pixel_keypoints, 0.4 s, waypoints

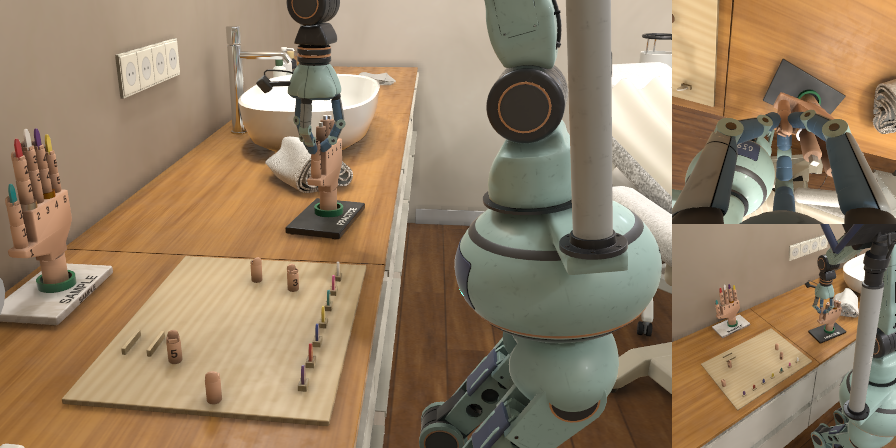R -38 -145 1234, 0 93 37, 33 -35 88, 11, tips 0 -13 145, 11 7 145, -12 8 145. Base. Camera 482, -1 -93 -36

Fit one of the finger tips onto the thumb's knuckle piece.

R478282499474383497482376502t500495500i504502500m496502500 B500500500
